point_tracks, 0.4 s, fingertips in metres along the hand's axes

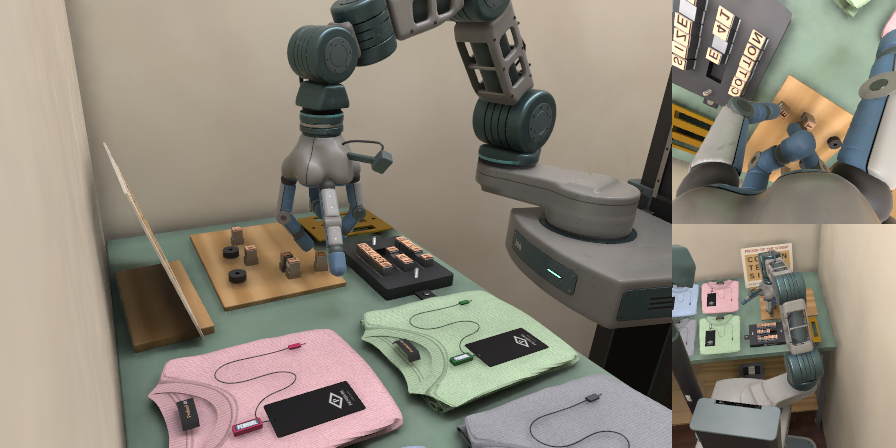R -23 23 728, -2 93 38, -98 6 -19, 21, tips 0 -20 158, 126 0 136, 0 20 157, 23 0 98. Base. Camera 353, 2 -93 -37
0: (320.2, 159.6, 0.682)
1: (332.9, 237.4, 0.732)
2: (305.8, 239.1, 0.724)
3 thumb: (0.000, -0.020, 0.158)
4 index: (0.126, 0.000, 0.136)
5 middle: (0.000, 0.020, 0.157)
6 ring: (0.023, 0.000, 0.098)
base: (0.000, 0.000, 0.000)

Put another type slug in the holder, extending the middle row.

0: (320.5, 163.6, 0.685)
1: (333.0, 240.6, 0.735)
2: (306.2, 242.5, 0.727)
3 thumb: (0.000, -0.021, 0.158)
